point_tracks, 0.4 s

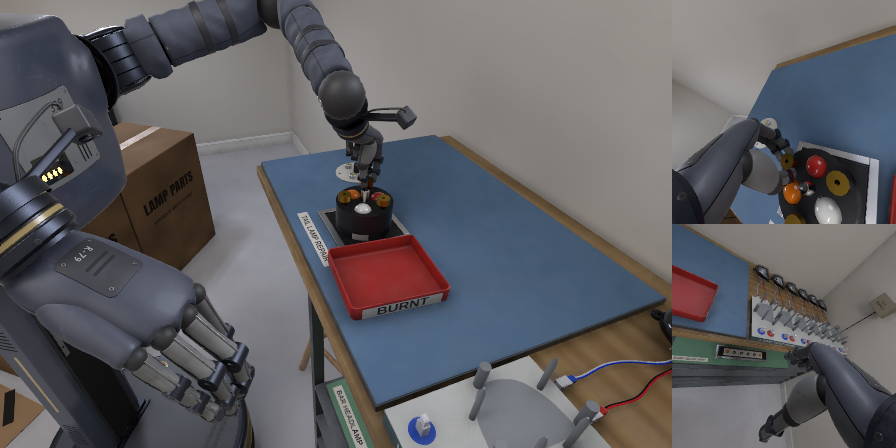R -135 116 328, -1 81 59, 98 11 -14, 96, tips 15 -12 123, 21 106 124, 4 106 125, -13 107 122, -28 104 102. L 63 -92 790, -1 82 58, -40 53 -75, 15, tips 15 -31 125, 24 -62 126, 6 -60 125, -10 -43 56, -22 -42 51. Base. Camera 497, 1 -81 -59
0: (131.2, 252.7, 0.257)
1: (111.8, 350.6, 0.336)
2: (239.6, 372.5, 0.320)
3: (0.015, -0.012, 0.123)
4: (0.021, 0.106, 0.124)
5: (0.004, 0.106, 0.125)
6: (-0.013, 0.107, 0.122)
7: (-0.028, 0.104, 0.102)
10: (369.5, 120.4, 0.720)
11: (362.9, 181.5, 0.776)
12: (368.9, 173.8, 0.803)
13: (0.015, -0.031, 0.125)
14: (0.024, -0.062, 0.126)
15: (0.006, -0.060, 0.125)
16: (-0.010, -0.043, 0.056)
17: (-0.022, -0.042, 0.051)
base: (0.000, 0.000, 0.000)

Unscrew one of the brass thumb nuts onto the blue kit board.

0: (132.3, 253.7, 0.257)
1: (112.5, 351.3, 0.335)
2: (240.5, 373.4, 0.320)
10: (370.5, 121.0, 0.718)
11: (368.8, 180.4, 0.781)
12: (365.1, 175.7, 0.796)
13: (0.020, -0.049, 0.119)
14: (0.022, -0.051, 0.122)
15: (0.006, -0.053, 0.122)
16: (-0.011, -0.042, 0.056)
17: (-0.021, -0.041, 0.051)
